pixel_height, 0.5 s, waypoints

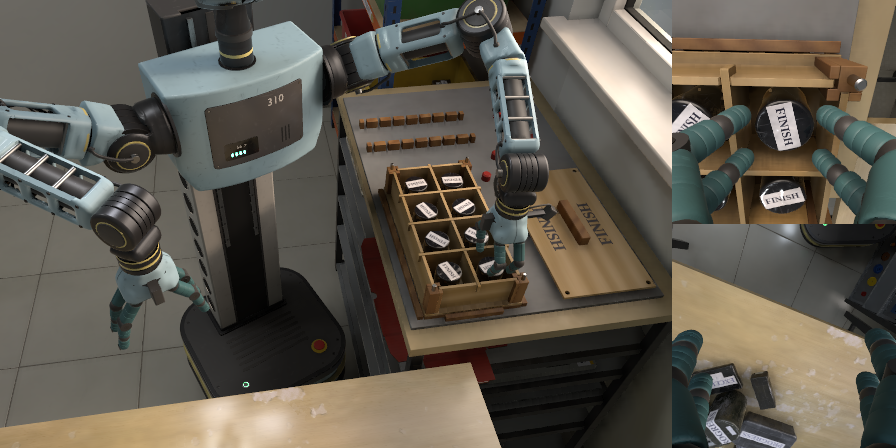R -262 774 535, 0 100 0, 85 0 53, 112, tips 19 -66 131, 19 66 131, -19 66 131, -19 -66 131. L 328 874 747, 0 100 0, 17 0 -98, 45, tips 19 30 130, 19 -31 131, -19 -31 131, -19 30 130. Base. Camera 980, 1 72 69, 100 -2 0

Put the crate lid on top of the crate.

R159314206 L531230116500430500499t499500501i500501501m500501501r500500501 B500500500
